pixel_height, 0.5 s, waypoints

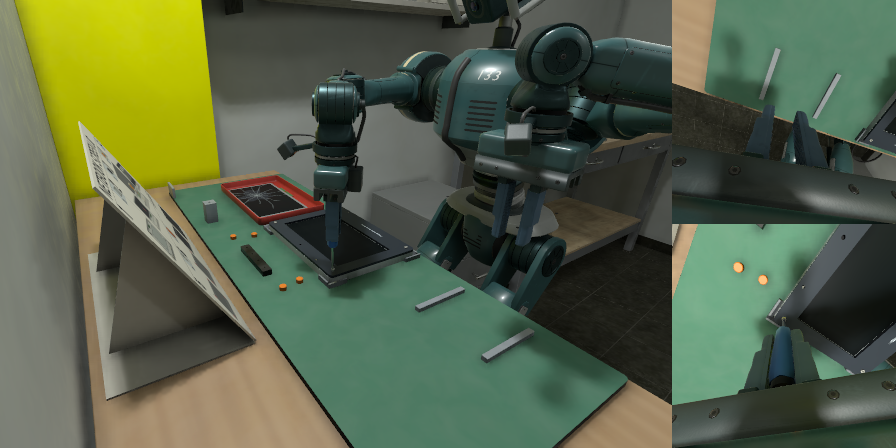R 1 283 599, 0 100 -1, 15 1 99, 17. L 232 211 453, 0 100 0, -65 0 76, 22. Base. Camera 392, 1 41 91, 100 -2 0

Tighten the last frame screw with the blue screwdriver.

R333235099500628499483 L511230182500501500500 B500500500
